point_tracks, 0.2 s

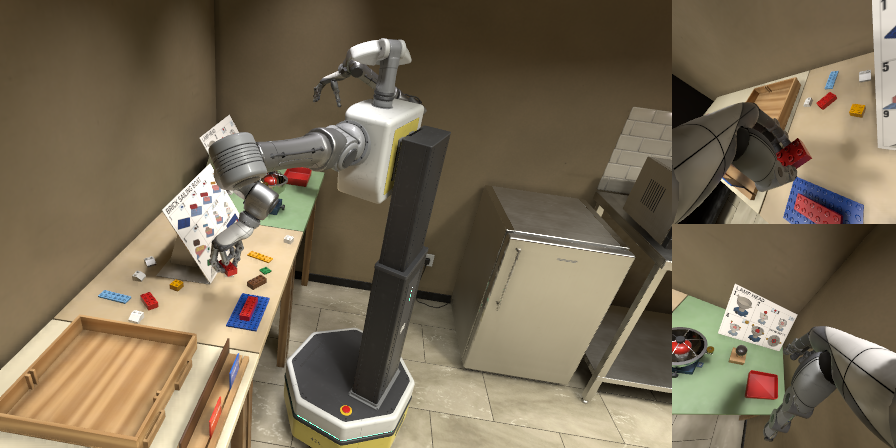R -41 -557 1995, -11 87 48, -87 -32 38, 104, tips 9 -10 133, 25 112 135, 7 113 135, -11 113 131. L -328 124 1315, -10 88 47, 79 -22 57, 26, tips 15 -28 134, 25 -70 135, 6 -69 135, -11 -47 60. Base. Camera 951, 11 -87 -48
0: (328.7, 73.6, 1.938)
1: (337.8, 103.8, 1.971)
2: (314.5, 98.0, 2.019)
3: (0.009, -0.010, 0.133)
4: (0.025, 0.112, 0.135)
5: (0.007, 0.113, 0.135)
6: (-0.011, 0.113, 0.131)
10: (225.3, 229.5, 1.258)
11: (232.9, 262.1, 1.328)
12: (218.7, 266.2, 1.302)
13: (0.015, -0.028, 0.134)
14: (0.025, -0.070, 0.135)
15: (0.006, -0.069, 0.135)
16: (-0.011, -0.047, 0.060)
base: (0.000, 0.000, 0.000)

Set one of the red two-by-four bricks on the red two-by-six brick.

0: (328.8, 73.6, 1.937)
1: (337.8, 103.8, 1.971)
2: (314.5, 98.0, 2.018)
10: (226.7, 231.2, 1.258)
11: (232.0, 264.4, 1.324)
12: (222.3, 267.0, 1.307)
13: (0.016, -0.059, 0.123)
14: (0.023, -0.055, 0.130)
15: (0.005, -0.053, 0.128)
